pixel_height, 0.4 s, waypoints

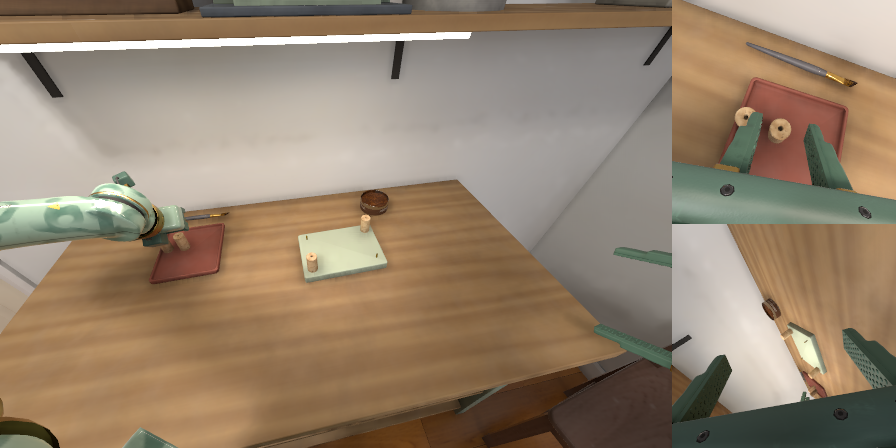R 399 316 193, -42 46 78, -3 85 -52, 110. L -385 413 425, -22 76 61, 95 1 32, 42. Base. Head 19 43. Camera 496, 0 68 73, 100 0 0

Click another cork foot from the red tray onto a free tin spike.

R617293180 L177235051499500500500 B500500500
